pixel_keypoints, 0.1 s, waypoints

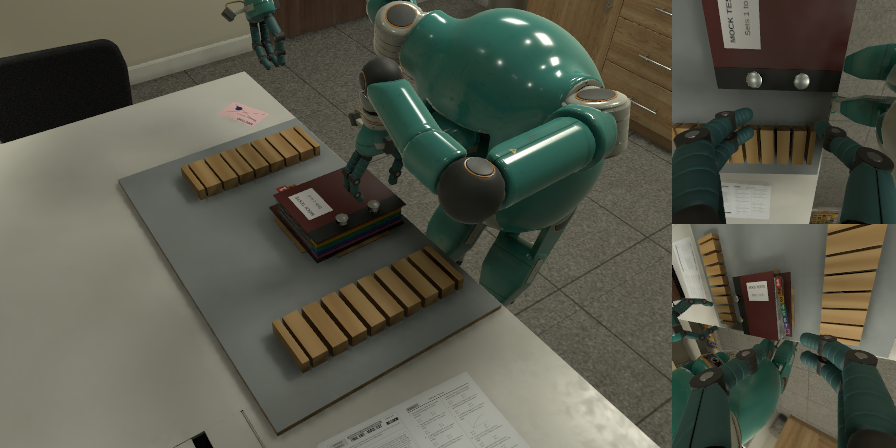R -133 -361 1373, 29 92 27, -47 -11 88, 35, tips 0 -27 145, 12 25 146, -12 26 146. L 77 -76 1227, 0 74 68, 85 -35 39, 68, tips 0 43 146, 12 -42 147, -12 -42 146. Base. Camera 947, 0 -74 -67

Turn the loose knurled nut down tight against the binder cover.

R423172499445252498434256502t500499500i500500500m500500500 L540362432558430439516456435t500501500i500499500m500499500 B499500500
